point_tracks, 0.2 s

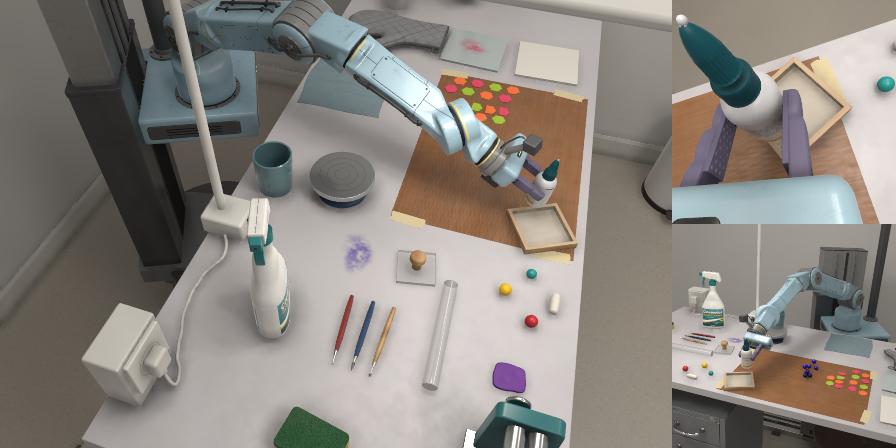R 364 -58 1033, 80 59 10, -45 69 -57, 37. Base. Camera 858, 0 -64 -77
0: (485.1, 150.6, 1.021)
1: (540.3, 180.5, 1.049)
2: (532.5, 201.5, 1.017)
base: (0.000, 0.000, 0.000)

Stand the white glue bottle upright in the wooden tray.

0: (491.6, 161.6, 1.030)
1: (549.4, 191.6, 1.046)
2: (540.3, 211.5, 1.016)
